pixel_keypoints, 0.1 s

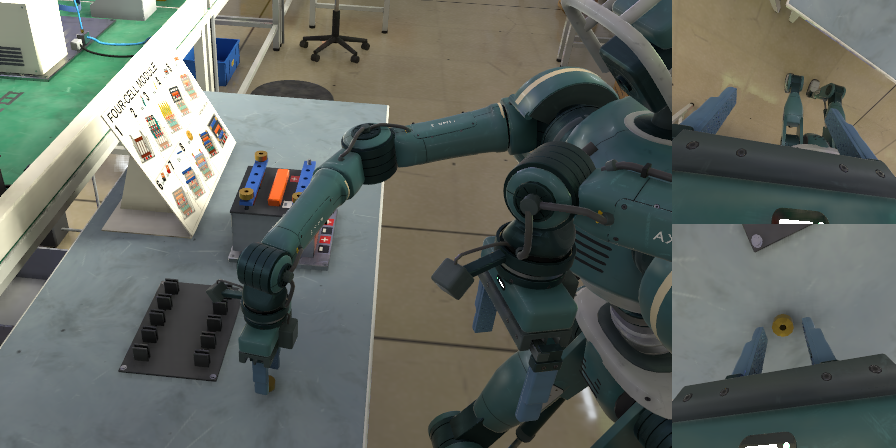R -107 233 1052, -4 83 56, 23 -54 81, 44. L 170 139 682, -4 82 57, -17 -56 81, 110. Base. Camera 824, 4 -82 -57

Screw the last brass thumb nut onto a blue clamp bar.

R428645508428738523432722492 L690565500 B500500500
